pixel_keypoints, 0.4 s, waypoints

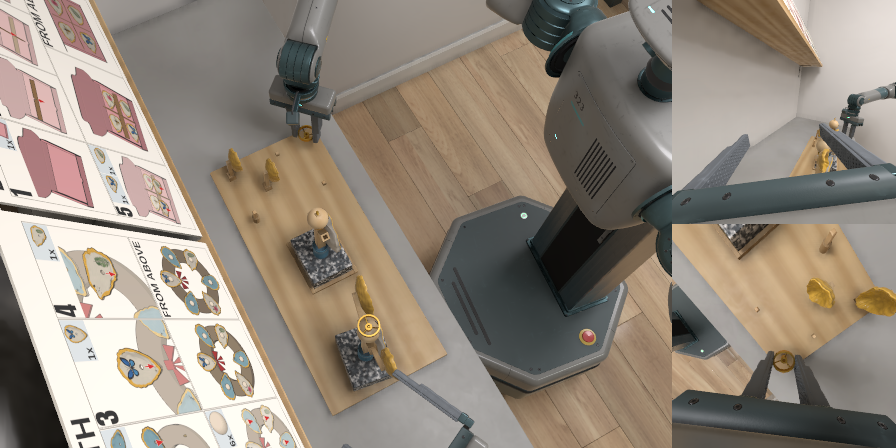R -65 -201 1545, 1 39 92, -95 -28 13, 37. L 61 295 1087, -79 -53 31, 58 -81 8, 128. Base. Camera 1404, -1 -39 -92

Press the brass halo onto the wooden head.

R469329371484375384461380378 L602852500 B500500500
